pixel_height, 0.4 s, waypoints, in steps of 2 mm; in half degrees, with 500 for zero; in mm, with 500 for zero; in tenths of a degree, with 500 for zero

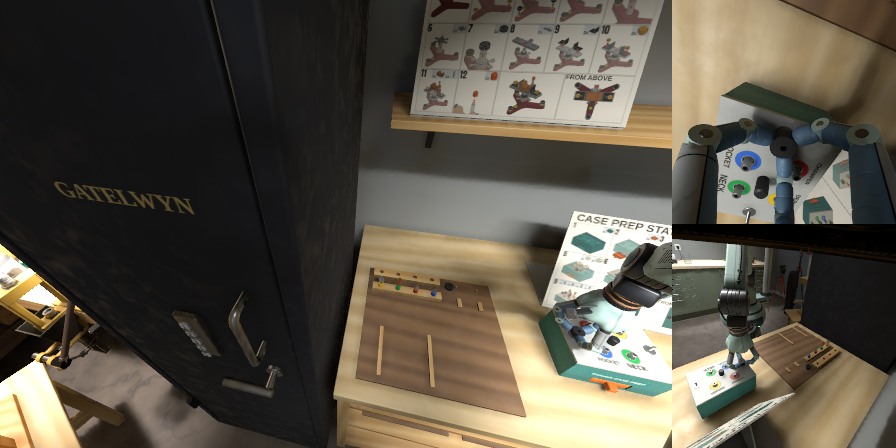R 597 617 299, 0 100 0, 39 0 92, 21, tips 0 -19 132, 16 9 132, -15 10 132. Base. Camera 1567, 0 65 76, 100 0 0

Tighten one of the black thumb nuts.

R575332475501603500486t500505497i492496495m507495495 B500500500
